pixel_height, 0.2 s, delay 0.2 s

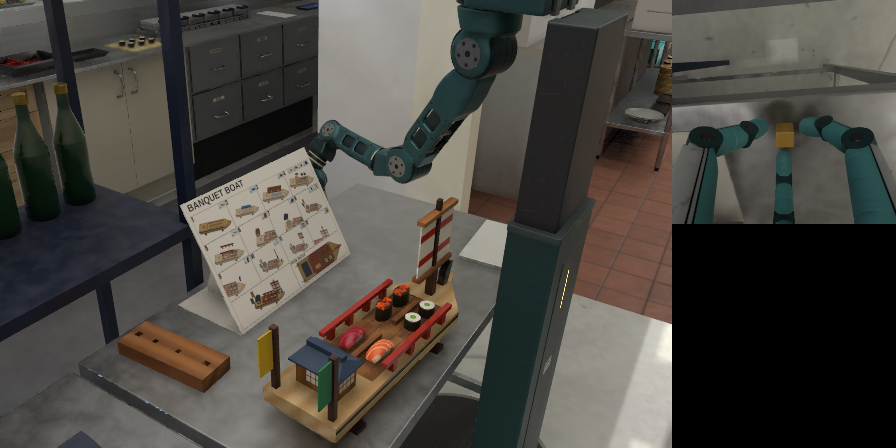R -55 805 1592, 0 100 0, 92 0 39, 38, tips 0 -28 152, 24 14 153, -23 14 153. Base. Camera 831, 1 46 89, 100 -2 0

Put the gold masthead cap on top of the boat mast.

R309218016500500500500t500500500i499500500m500500500 B500500500
